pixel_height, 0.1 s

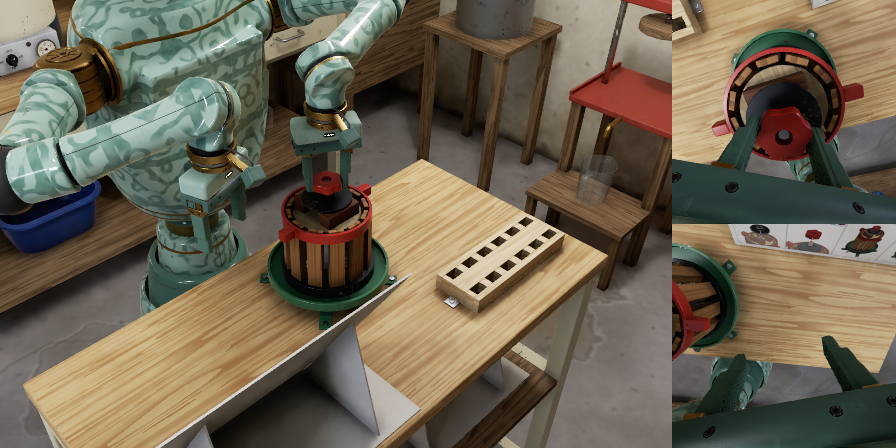R -179 668 848, 0 100 0, -46 0 -89, 80. L -21 689 1004, 0 100 0, -97 0 -23, 51. Base. Camera 921, 0 61 79, 100 1 0

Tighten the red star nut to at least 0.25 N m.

R222227253 L325180232500560500490 B500500500
